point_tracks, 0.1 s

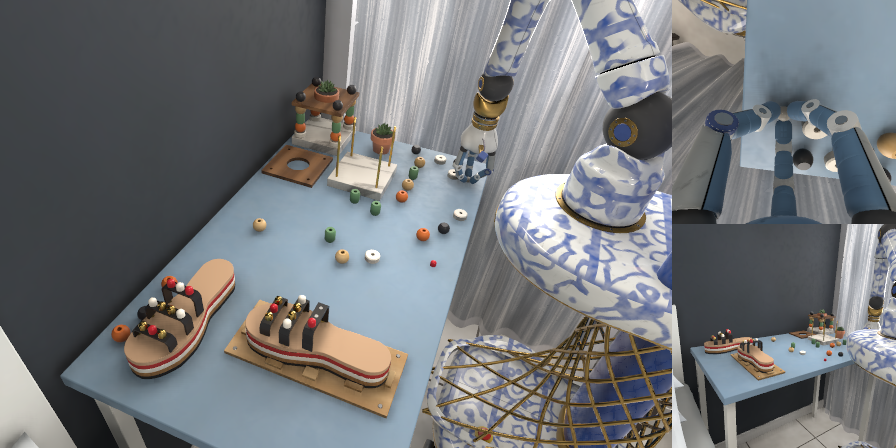R 341 -122 1240, -6 76 65, -76 -45 46, 9, tips 0 -13 146, 11 6 146, -11 6 147. Base. Camera 1490, 6 -76 -65
0: (479.6, 134.5, 1.162)
1: (472.9, 177.7, 1.234)
2: (462.8, 173.1, 1.247)
3: (0.000, -0.013, 0.146)
4: (0.011, 0.006, 0.146)
5: (-0.011, 0.006, 0.147)
base: (0.000, 0.000, 0.000)

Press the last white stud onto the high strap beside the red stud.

0: (478.5, 131.0, 1.133)
1: (469.6, 174.6, 1.207)
2: (462.5, 171.3, 1.216)
3: (0.000, -0.009, 0.145)
4: (0.006, 0.004, 0.144)
5: (-0.006, 0.003, 0.144)
